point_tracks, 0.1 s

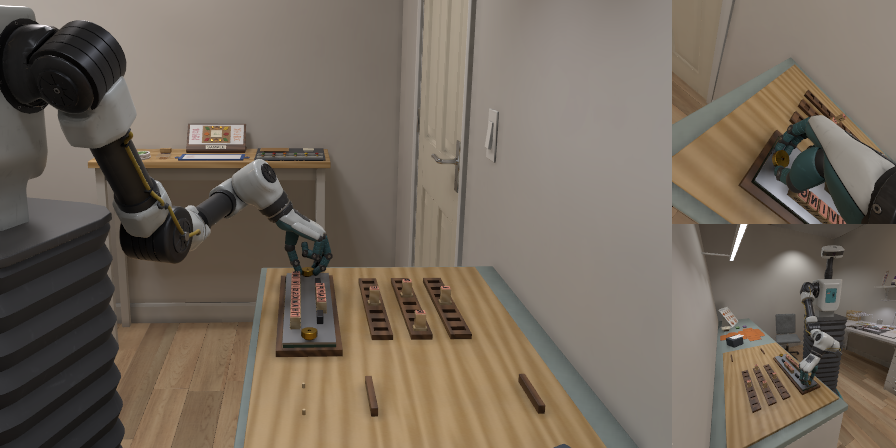R -63 94 1563, -1 97 26, 98 -4 18, 18, tips 11 31 124, 25 63 124, 7 65 125, -10 40 60, -21 39 55. Base. Camera 546, 1 -97 -26
0: (305.5, 212.6, 1.532)
1: (296.6, 267.9, 1.560)
2: (314.4, 267.0, 1.567)
3: (0.011, 0.031, 0.124)
4: (0.025, 0.063, 0.124)
5: (0.007, 0.065, 0.125)
6: (-0.010, 0.040, 0.060)
7: (-0.021, 0.039, 0.055)
base: (0.000, 0.000, 0.000)

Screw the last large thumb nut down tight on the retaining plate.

0: (306.0, 212.2, 1.532)
1: (300.5, 266.8, 1.564)
2: (311.2, 267.2, 1.562)
3: (0.019, 0.064, 0.109)
4: (0.022, 0.049, 0.119)
5: (0.006, 0.048, 0.117)
6: (-0.010, 0.040, 0.058)
7: (-0.021, 0.039, 0.053)
